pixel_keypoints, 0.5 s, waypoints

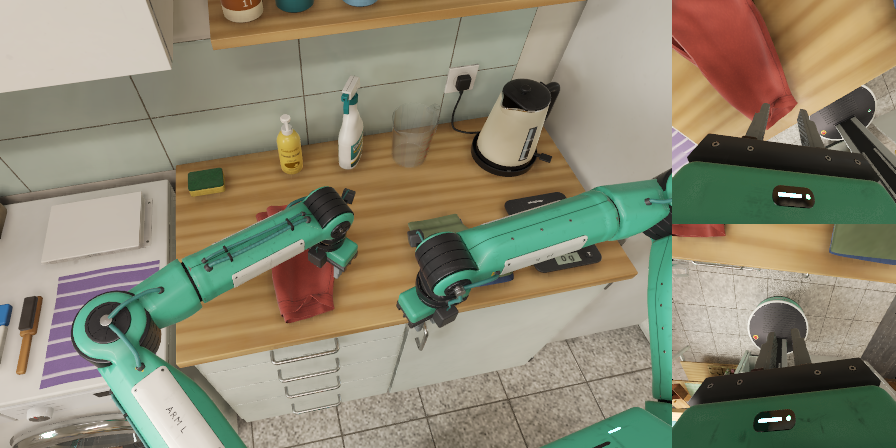R 161 174 831, 2 56 83, 89 -39 24, 22. L -17 88 973, -1 51 86, 81 51 -29, 42. Base. Camera 1871, -2 -56 -83

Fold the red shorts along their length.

R598598500 L471555531478608526470571535 B500500500
